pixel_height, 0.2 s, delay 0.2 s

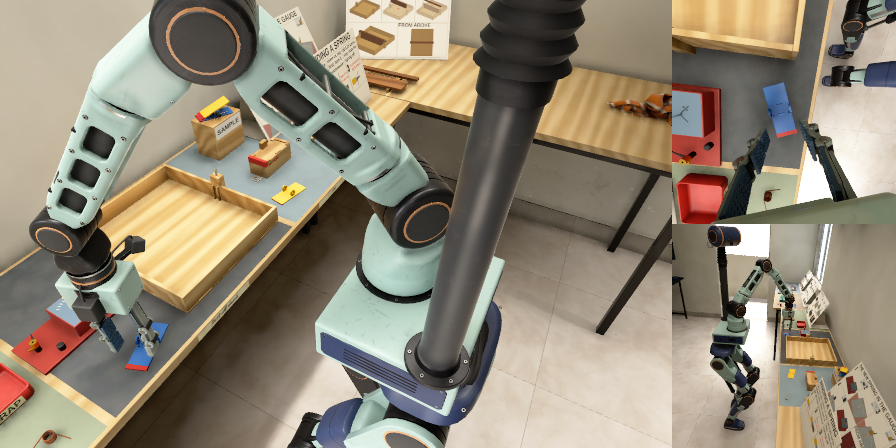R -355 677 439, 0 100 0, 99 0 -12, 54. Base. Camera 732, 0 67 74, 100 0 0

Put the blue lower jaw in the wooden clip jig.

R137348027501499500500 B500500500
